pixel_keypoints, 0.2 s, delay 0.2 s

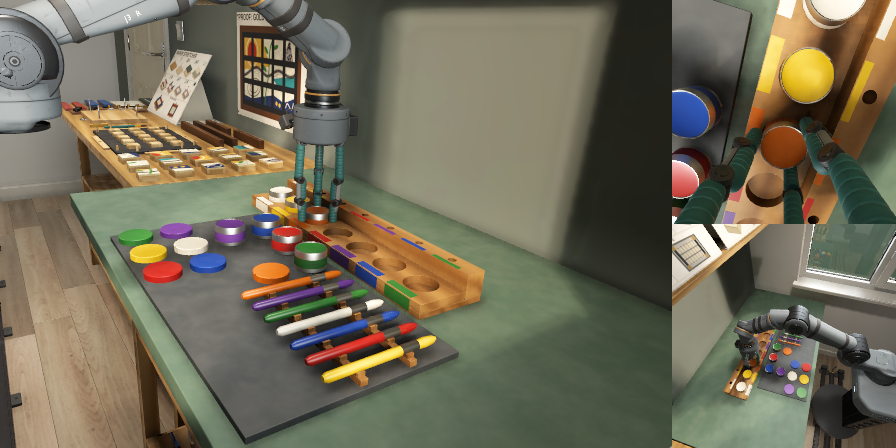R -36 -24 986, -5 94 34, -4 -35 94, 50. Base. Camera 1158, 5 -94 -34

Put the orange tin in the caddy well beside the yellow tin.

R483389500481491494480470506
